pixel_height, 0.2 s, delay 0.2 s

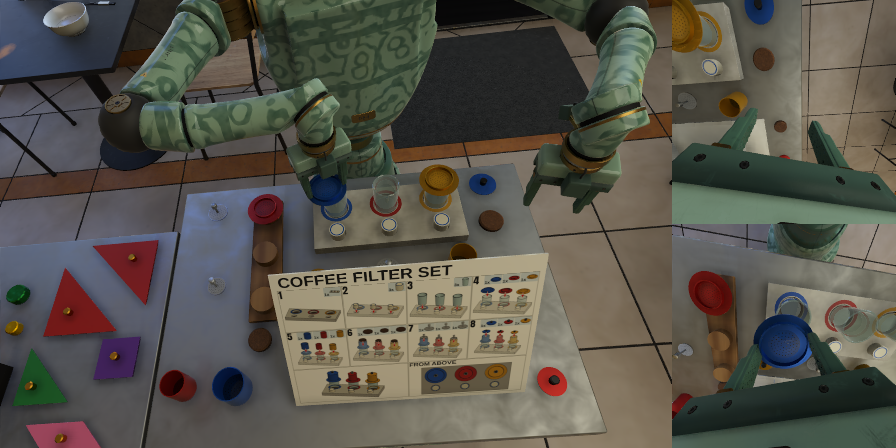R -83 681 507, 0 100 0, 91 0 41, 65. L 328 641 414, 0 100 1, 97 1 -24, 72. Base. Camera 838, -8 85 52, 100 9 0

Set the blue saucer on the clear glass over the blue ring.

R325183155500500500492 L552201197 B500500500
